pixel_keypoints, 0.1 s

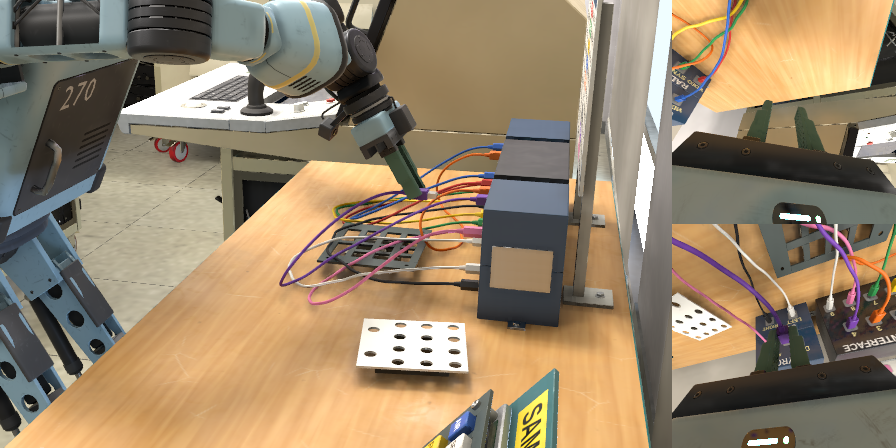R 113 -53 1299, 49 86 15, 31 -33 89, 15. L 50 -236 1755, 38 71 60, -65 -25 72, 33. Base. Camera 528, 0 -94 -33

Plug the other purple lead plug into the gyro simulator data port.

R558353503597462510599456500 L501245500 B500500500
